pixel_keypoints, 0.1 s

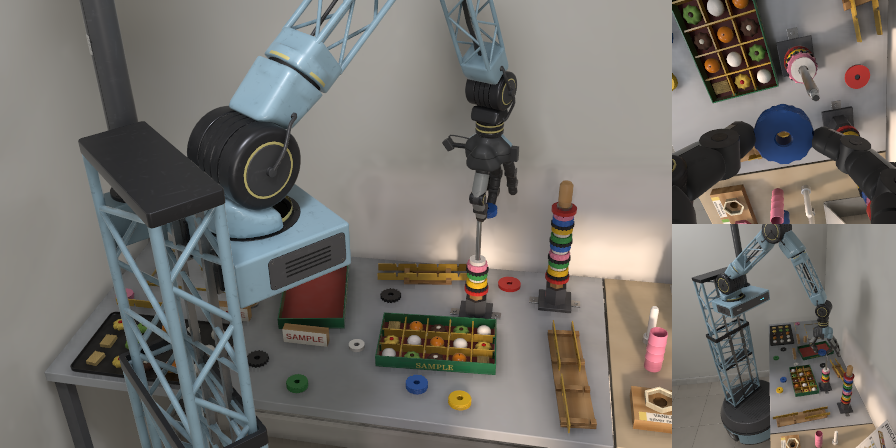R 338 -44 1811, 6 86 51, 47 -48 74, 43, tips 0 -35 176, 30 97 176, 0 32 178, -30 97 176. Base. Camera 2009, -6 -86 -51

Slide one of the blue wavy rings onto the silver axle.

R649392504643471508650456501t500508498i500500500m500488497r500500500
